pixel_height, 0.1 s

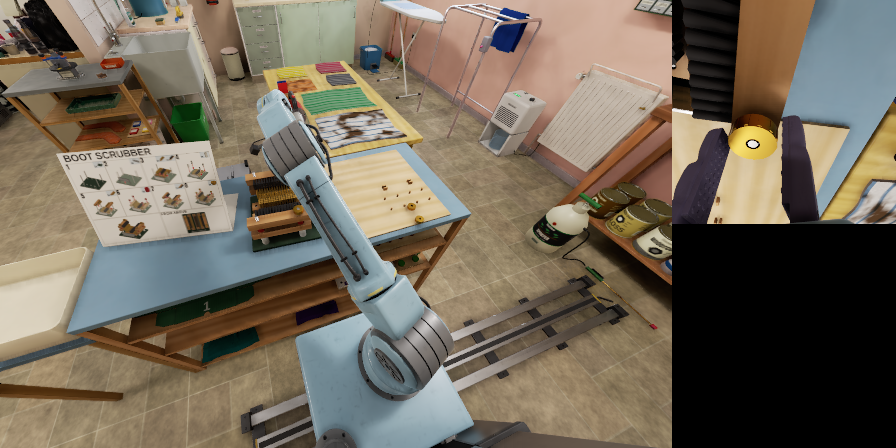R -178 519 686, 0 100 0, -65 0 76, 39. Base. Head -19 52. Camera 665, 0 78 62, 100 0 0

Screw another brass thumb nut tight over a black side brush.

R283164147500445500500 B500500500
